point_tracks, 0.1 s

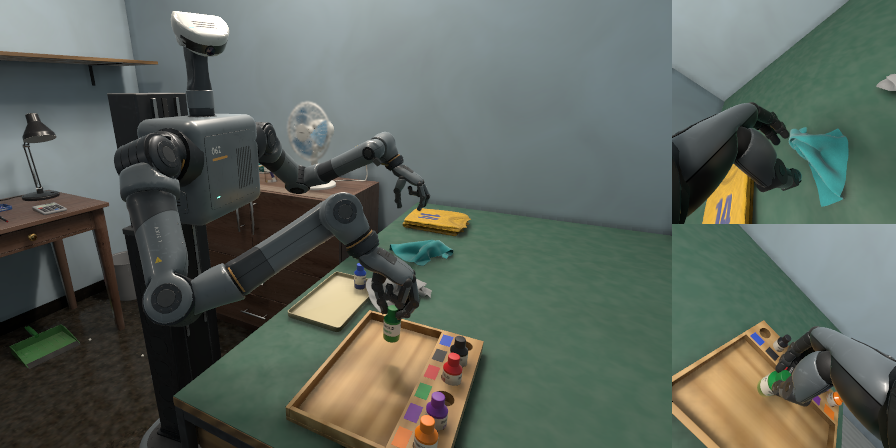R 113 167 777, 0 95 32, 96 10 -28, 13, tips 17 32 124, 25 60 124, 6 62 125, -14 43 56. L 247 -63 1306, 0 95 32, -94 -10 32, 50, tips 17 -13 123, 27 -80 125, 6 -80 124, -13 -40 66. Base. Camera 536, 0 -95 -33
0: (395.2, 251.5, 0.739)
1: (383.8, 306.0, 0.782)
2: (400.3, 308.6, 0.773)
3: (0.017, 0.032, 0.124)
4: (0.025, 0.060, 0.124)
5: (0.006, 0.062, 0.125)
6: (-0.014, 0.043, 0.056)
10: (410.9, 168.4, 1.267)
11: (398.4, 203.1, 1.318)
12: (419.5, 205.0, 1.295)
13: (0.017, -0.013, 0.123)
14: (0.027, -0.080, 0.125)
15: (0.006, -0.080, 0.124)
16: (-0.013, -0.040, 0.066)
base: (0.000, 0.000, 0.000)

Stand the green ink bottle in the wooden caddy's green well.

0: (409.0, 262.5, 0.693)
1: (400.1, 320.3, 0.734)
2: (410.8, 322.2, 0.728)
3: (0.018, 0.040, 0.121)
4: (0.025, 0.056, 0.123)
5: (0.006, 0.056, 0.122)
6: (-0.013, 0.043, 0.056)
10: (411.0, 168.4, 1.267)
11: (398.3, 203.1, 1.317)
12: (419.6, 205.0, 1.295)
13: (0.017, -0.013, 0.124)
15: (0.006, -0.080, 0.125)
